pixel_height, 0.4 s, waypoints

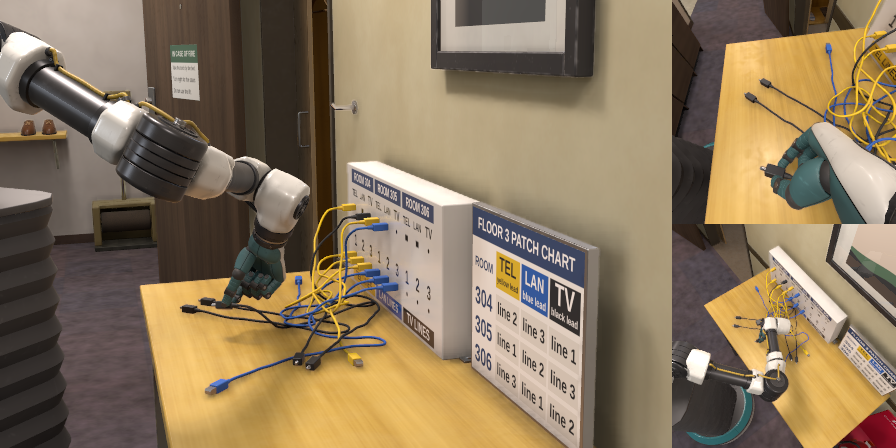R -192 431 1536, -56 80 -21, 19 38 91, 2, tips 16 35 124, 16 60 125, 6 45 63, -11 42 56, -22 42 51. Base. Camera 496, 0 19 98, 100 2 0

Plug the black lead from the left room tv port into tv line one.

R246296072475547493498t500509497i502488496m500500500r500500500l500500500 B500500500
